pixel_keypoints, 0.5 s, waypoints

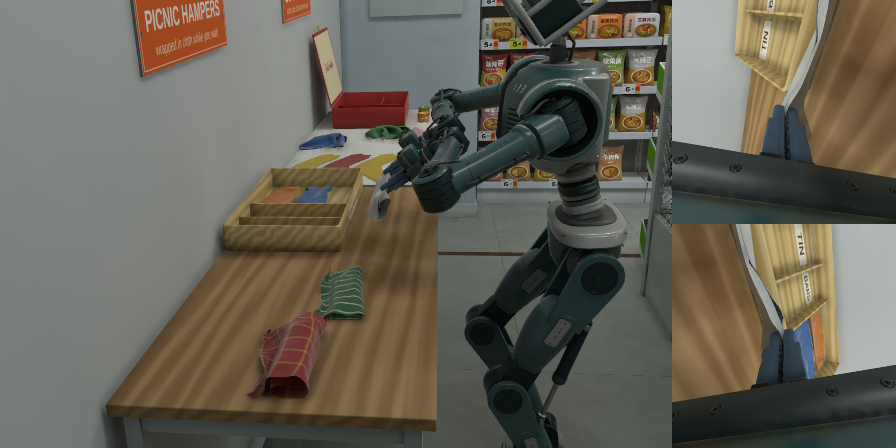R 147 -143 1979, -78 55 29, -61 -77 -19, 2. L 130 -92 1834, -78 53 31, 61 77 20, 2. Base. Camera 706, -4 -94 -34

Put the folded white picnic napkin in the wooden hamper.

R587384500553424500550419501 L587406500550448500547442501 B526414503
